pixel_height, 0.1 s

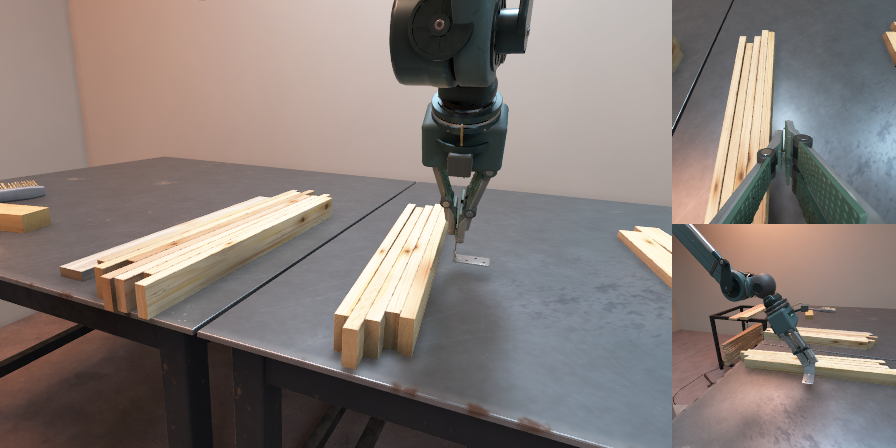R 210 193 710, 17 85 49, 95 0 -32, 2. Camera 290, 1 28 96, 100 -3 0

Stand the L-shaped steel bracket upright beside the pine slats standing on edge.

R453221094501499500498
